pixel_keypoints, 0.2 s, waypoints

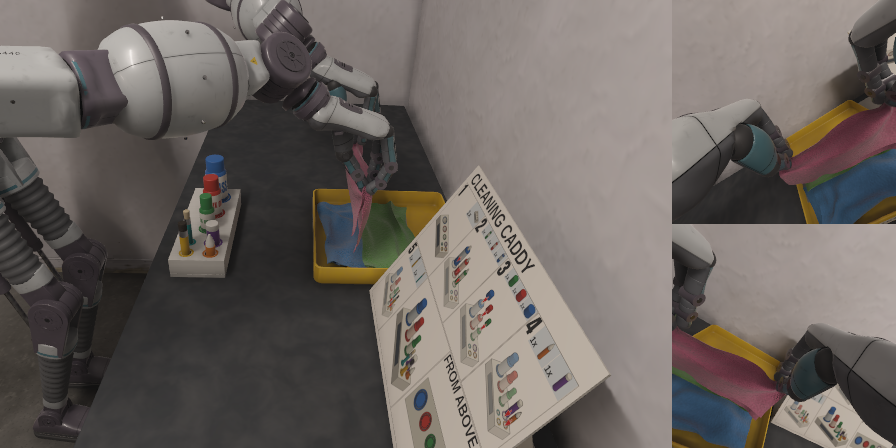R 56 -75 897, 14 83 54, 99 -13 -6, 0, tips 21 50 153, 32 63 155, 7 62 154. L 47 -184 1063, 13 83 54, -99 13 5, 0, tips 20 -49 154, 30 -63 155, 6 -61 154. Base. Camera 611, 6 -84 -54

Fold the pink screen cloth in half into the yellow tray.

R523338500t504530486i497479490m500491495 L515282500t505465485i499523489m501509495 B500500500
